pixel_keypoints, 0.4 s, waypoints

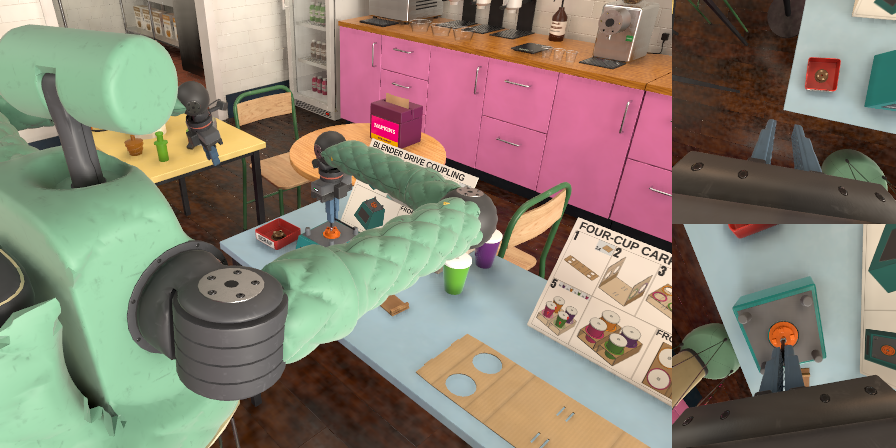R -10 -20 1515, 2 86 51, 73 -36 58, 4. L -357 -191 1567, 9 65 75, 63 55 -55, 24. Base. Camera 946, -1 -86 -51

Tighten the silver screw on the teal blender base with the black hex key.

R496429503496488503496485503 L366352500 B500500500
